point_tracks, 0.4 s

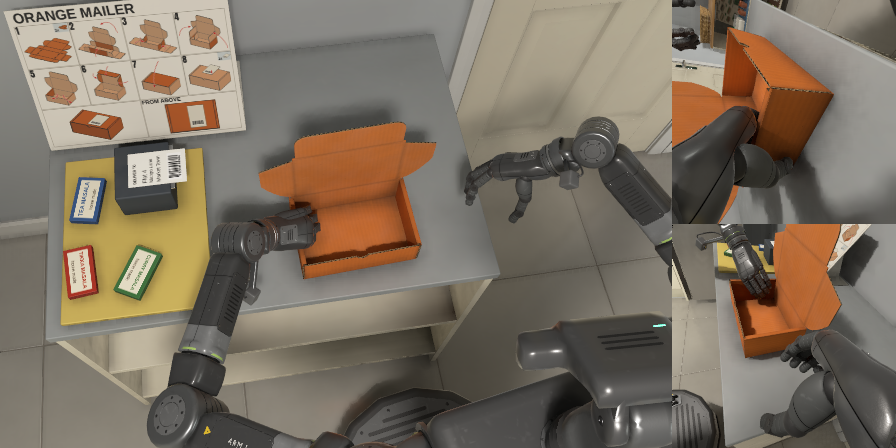R 294 -32 1239, -21 72 66, -89 -42 17, 70, tips 15 4 124, 21 90 125, 4 89 125, -13 90 122, -28 92 108. L -91 15 1331, -15 -14 98, -99 4 -14, 11, tips 13 -46 123, 20 -72 125, 4 -70 125, -13 -69 121, -27 -69 109. Base. Camera 2048, 2 -42 -91
0: (516.5, 155.8, 1.160)
1: (513.9, 216.1, 1.232)
2: (469.2, 196.3, 1.247)
3: (0.015, 0.004, 0.124)
4: (0.021, 0.090, 0.125)
5: (0.004, 0.089, 0.125)
6: (-0.013, 0.090, 0.122)
7: (-0.028, 0.092, 0.108)
10: (295.0, 240.4, 1.213)
11: (282.3, 230.8, 1.329)
12: (297.5, 230.2, 1.333)
13: (0.013, -0.046, 0.123)
14: (0.020, -0.072, 0.125)
15: (0.004, -0.070, 0.125)
16: (-0.013, -0.069, 0.121)
17: (-0.027, -0.069, 0.109)
base: (0.000, 0.000, 0.000)

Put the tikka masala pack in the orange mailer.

0: (516.6, 156.0, 1.160)
1: (514.0, 216.2, 1.232)
2: (469.1, 196.3, 1.247)
10: (295.0, 233.3, 1.147)
11: (267.0, 226.1, 1.259)
12: (312.1, 224.6, 1.271)
13: (0.015, -0.008, 0.125)
14: (0.020, -0.096, 0.125)
15: (0.004, -0.093, 0.125)
16: (-0.013, -0.089, 0.123)
17: (-0.027, -0.091, 0.109)
